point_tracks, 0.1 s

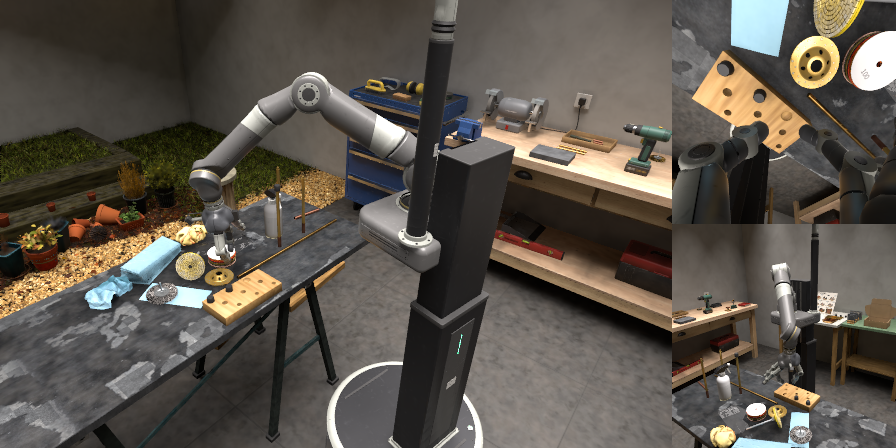R -351 90 1532, 11 83 54, -1 -55 84, 36, tips 0 -31 176, 30 124 157, 0 29 178, -30 122 159. Base. Camera 1024, 3 -86 -51
0: (218.3, 220.0, 1.467)
1: (225.8, 255.9, 1.509)
2: (229.0, 245.6, 1.556)
3: (0.000, -0.031, 0.176)
4: (0.030, 0.124, 0.157)
5: (0.000, 0.029, 0.178)
6: (-0.030, 0.122, 0.159)
base: (0.000, 0.000, 0.000)

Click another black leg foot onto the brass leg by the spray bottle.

0: (211.4, 234.2, 1.448)
1: (218.9, 270.3, 1.489)
2: (222.3, 259.4, 1.537)
6: (-0.030, 0.125, 0.157)
